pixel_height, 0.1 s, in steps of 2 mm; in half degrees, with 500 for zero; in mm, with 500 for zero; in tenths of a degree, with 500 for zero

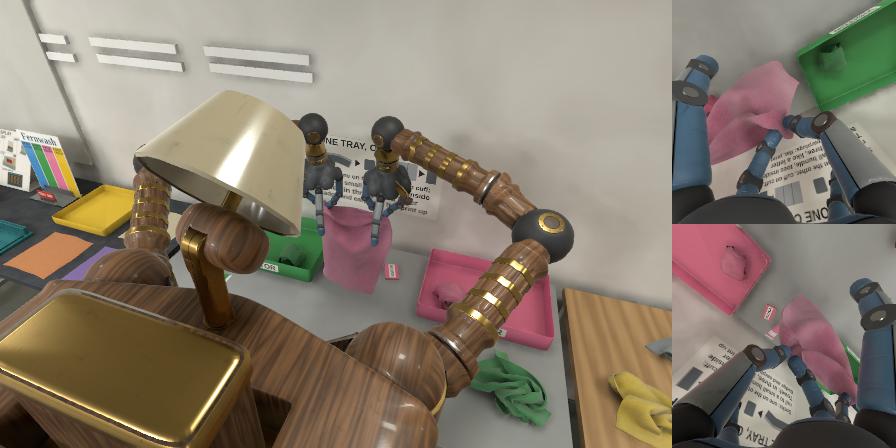R 146 668 958, 8 98 21, -93 -1 37, 2, tips 0 0 176, 115 0 177, -1 22 176, -115 0 177. L -42 692 1041, 8 98 20, -100 7 6, 6, tips 0 11 178, 115 0 177, 1 -14 179, -128 0 172. Base. Camera 1908, 0 60 80, 100 1 0

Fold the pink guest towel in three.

R390208619501501500498t500511492i500500500m501484491r500500500 L328200606501496498494t500487492i500500500m498523486r499500500 B500500500
